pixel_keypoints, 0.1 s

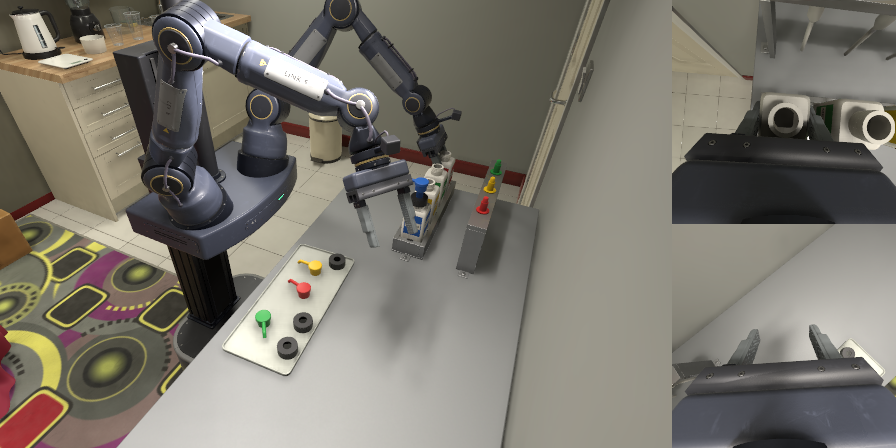R 101 17 719, 29 96 6, -88 29 -37, 72. L 328 -167 1218, 45 82 36, -44 55 -71, 58. Base. Camera 722, 0 -79 -62

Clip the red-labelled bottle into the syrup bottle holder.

R537416500 L594362498603426494611405503 B500500500
